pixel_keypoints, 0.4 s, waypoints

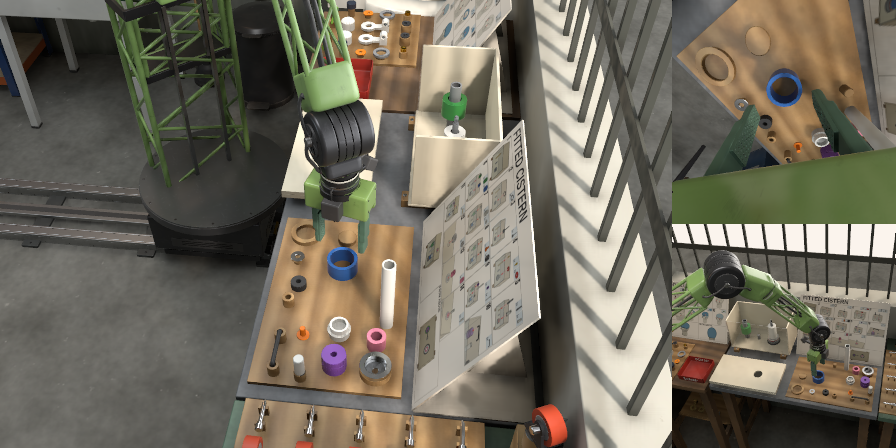R 9 30 1282, 2 70 71, 92 26 -28, 70. Base. Camera 1819, -2 -70 -71

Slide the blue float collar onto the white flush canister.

R504482530483542528528562528 B500500500
